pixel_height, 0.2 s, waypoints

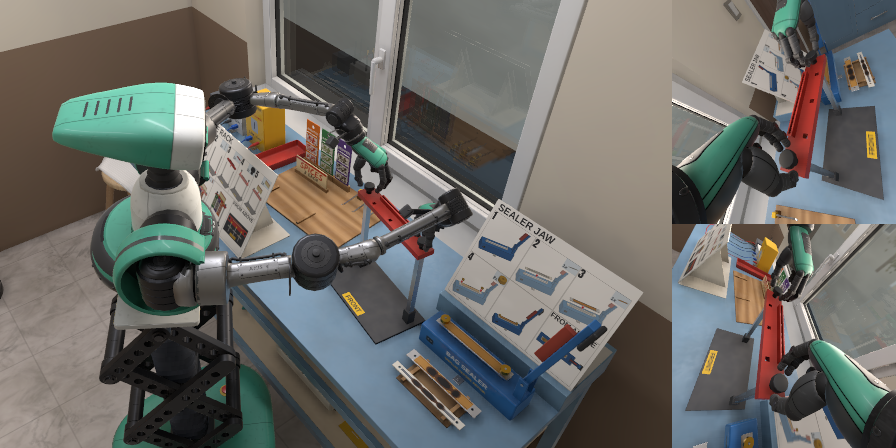R 262 995 1071, -1 100 0, -12 0 99, 37, tips 15 21 124, 24 73 125, 6 73 126, -10 40 66, -22 39 60. L 137 996 1287, 0 100 0, -93 0 36, 37, tips 15 -21 124, 23 -72 125, 6 -73 126, -10 -40 66, -21 -39 59. Base. Camera 1317, 3 66 75, 100 -4 0

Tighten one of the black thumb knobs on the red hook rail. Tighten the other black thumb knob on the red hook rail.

R423239321500500500499t500500500i500500501m500500500r500500500l500501499 L369184321500500500499t500500500i500500500m500500499r500500500l500499499 B500500500
